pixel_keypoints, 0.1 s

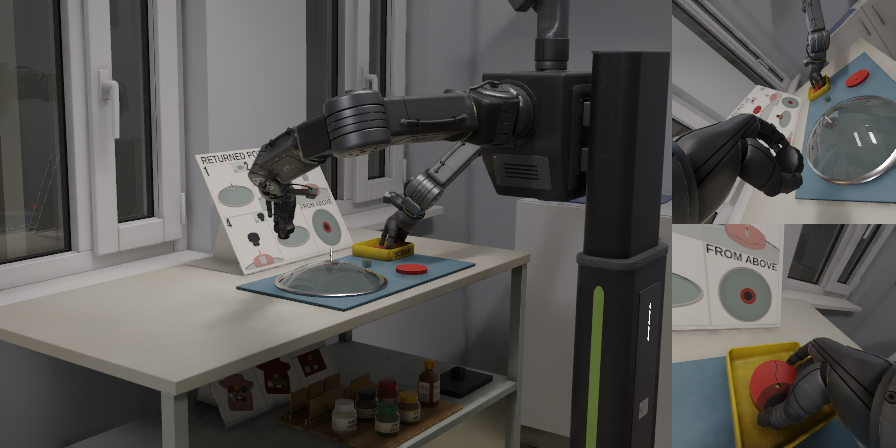R 118 62 2306, -37 92 13, -12 -19 97, 44, tips 14 1 105, 12 79 106, 5 38 52, -8 36 47, -18 35 42. L -101 3 1884, -5 86 50, -14 49 -86, 34, tips 13 -17 104, 18 -63 106, 3 -64 105, -10 -58 103, -23 -59 92. Base. Camera 494, 0 -98 -18

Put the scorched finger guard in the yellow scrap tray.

R565469500549541499544532502t500499500i500500500m500500500r500500500l500500500 L450422500447508504450494497t500486497i499509499m500507498l500500500 B500500500
